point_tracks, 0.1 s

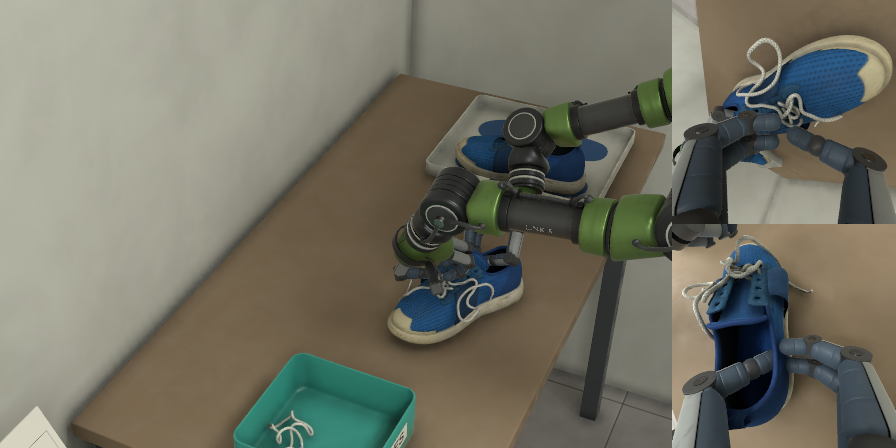R 235 65 1876, -57 80 18, -48 -50 72, 1, tips 0 -12 128, 12 5 129, -12 8 131. L 167 80 1779, 32 41 85, -94 27 22, 6, tips 0 11 127, 12 -11 129, -12 -11 129. Base. Camera 1213, -1 -81 -59
0: (517.7, 203.9, 1.854)
1: (478.7, 265.1, 1.869)
2: (471.6, 258.6, 1.883)
3: (0.000, -0.012, 0.128)
4: (0.012, 0.005, 0.129)
5: (-0.012, 0.008, 0.131)
10: (421.3, 243.1, 1.677)
11: (432.6, 275.4, 1.782)
12: (448.1, 271.1, 1.776)
13: (0.000, 0.011, 0.127)
14: (0.012, -0.011, 0.129)
15: (-0.012, -0.011, 0.129)
base: (0.000, 0.000, 0.000)

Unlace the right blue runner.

0: (520.0, 207.4, 1.859)
1: (480.1, 267.7, 1.873)
2: (473.2, 261.3, 1.887)
3: (0.000, 0.004, 0.118)
4: (0.012, -0.005, 0.124)
5: (-0.012, -0.006, 0.122)
10: (426.7, 250.7, 1.692)
11: (436.1, 280.8, 1.799)
12: (453.9, 276.7, 1.792)
13: (0.000, 0.014, 0.130)
14: (0.012, -0.013, 0.131)
15: (-0.012, -0.013, 0.131)
